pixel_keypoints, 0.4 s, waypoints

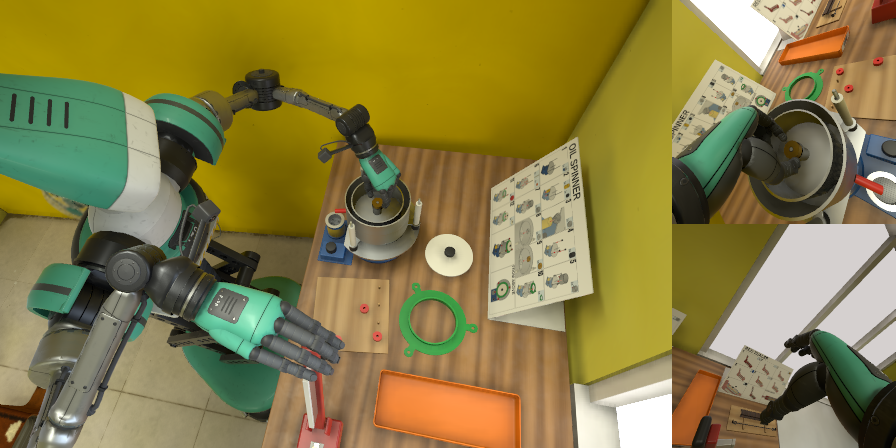R -47 152 563, 53 58 62, 76 1 -65, 96, tips 15 -12 123, 21 106 124, 4 106 125, -13 107 122, -28 104 102. L 108 -66 1097, 9 49 87, -62 -66 44, 19, tips 20 -24 124, 14 -71 126, 7 -45 63, -11 -43 57, -22 -42 51. Base. Camera 1129, -8 -50 -86

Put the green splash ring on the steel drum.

R404605500 L540412483535446487547464483t497505500i500497500m500502509r500502506l501502505 B500500500
